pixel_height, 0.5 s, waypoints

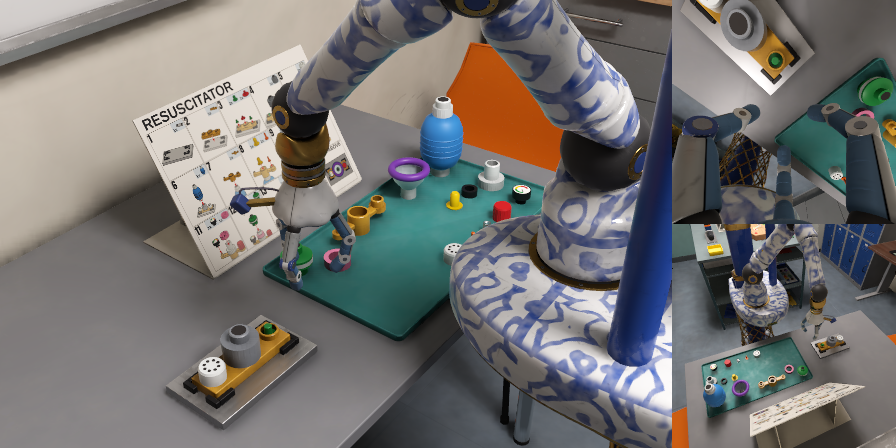R -65 688 935, -1 100 0, 40 1 92, 62, tips 0 -39 146, 33 19 147, -34 19 146. Base. Camera 833, -2 55 83, 100 3 0

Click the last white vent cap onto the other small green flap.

R405229121501478499501i500500500m500500500 B500500500
